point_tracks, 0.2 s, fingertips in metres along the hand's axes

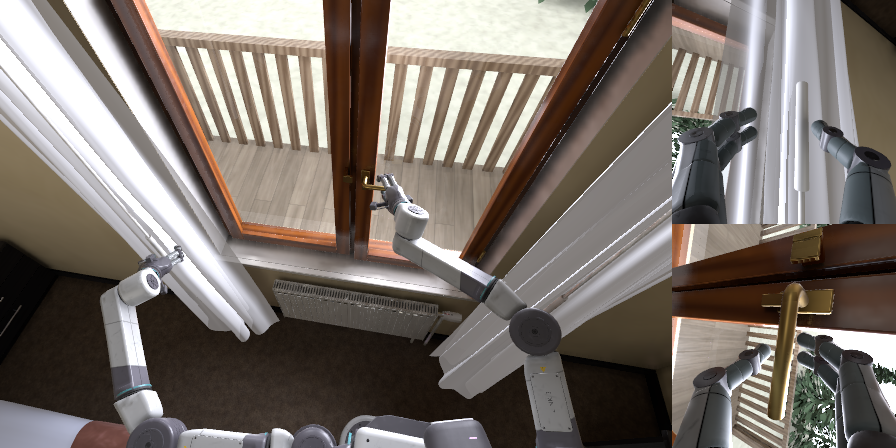R 155 -123 1174, -22 -49 84, -13 -84 -53, 28, tips 0 -23 145, 12 22 147, -12 22 147. L -554 99 1170, -17 -29 94, -97 22 -11, 60, tips 0 39 146, 12 -38 147, -12 -38 147. Camera 2210, -3 -55 -83
0: (395.8, 201.5, 1.073)
1: (382.9, 191.7, 1.187)
2: (382.0, 178.4, 1.161)
3 thumb: (0.000, -0.023, 0.145)
4 index: (0.012, 0.022, 0.147)
5 middle: (-0.012, 0.022, 0.147)
10: (152.8, 268.7, 1.057)
11: (151.3, 256.3, 1.165)
12: (176.6, 250.6, 1.174)
13 thumb: (0.000, 0.039, 0.146)
14 index: (0.012, -0.038, 0.147)
15 middle: (-0.012, -0.038, 0.147)

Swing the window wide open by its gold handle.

0: (395.5, 201.5, 1.074)
1: (382.7, 190.5, 1.186)
2: (381.9, 179.5, 1.165)
3 thumb: (0.000, -0.019, 0.145)
4 index: (0.012, 0.017, 0.147)
5 middle: (-0.012, 0.017, 0.147)
10: (150.5, 281.1, 1.031)
11: (149.4, 267.2, 1.140)
12: (175.2, 261.5, 1.149)
13 thumb: (0.000, 0.040, 0.146)
